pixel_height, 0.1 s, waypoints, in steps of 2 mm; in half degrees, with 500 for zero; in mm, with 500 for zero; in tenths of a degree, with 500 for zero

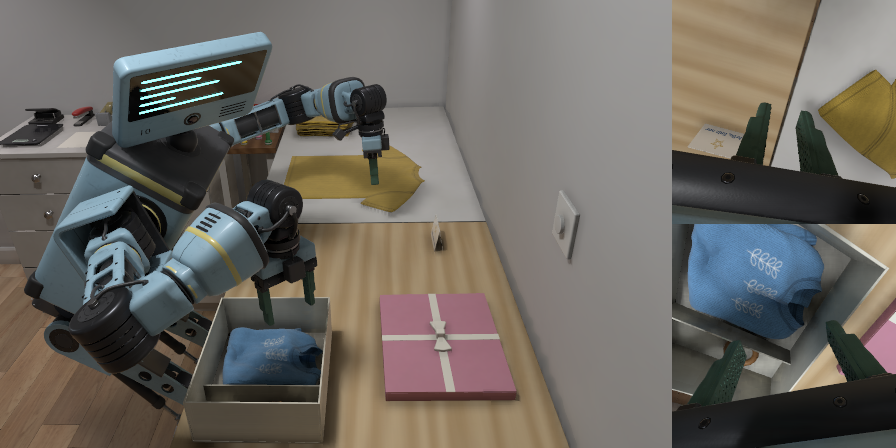R -111 635 809, 4 100 -6, 79 0 61, 78. L 77 641 1357, 6 99 -10, 4 10 99, 26. Base. Camera 1581, -2 50 87, 100 4 0

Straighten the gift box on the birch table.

R295291473502478502500 L373177470499500499500 B499500500
